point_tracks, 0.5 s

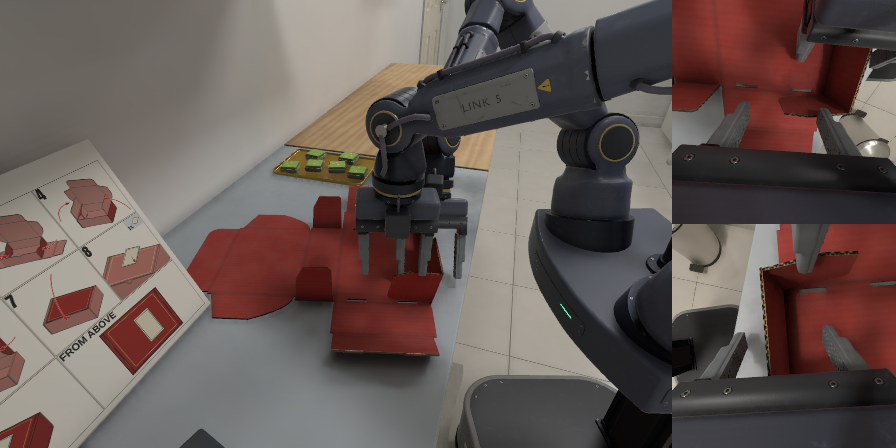R 156 78 712, -1 99 10, -100 -2 8, 84. L 87 62 635, 3 85 53, 100 1 -8, 74. Base. Camera 468, -2 -85 -53
0: (430.1, 197.8, 0.700)
1: (459.2, 269.9, 0.708)
2: (396.9, 268.3, 0.716)
10: (396.1, 193.6, 0.572)
11: (424.3, 265.0, 0.631)
12: (361.2, 263.7, 0.639)
base: (0.000, 0.000, 0.000)

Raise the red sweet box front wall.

0: (429.7, 198.1, 0.700)
1: (446.3, 269.9, 0.710)
2: (408.0, 268.8, 0.715)
10: (396.5, 195.9, 0.574)
11: (423.8, 267.1, 0.633)
12: (361.0, 265.4, 0.640)
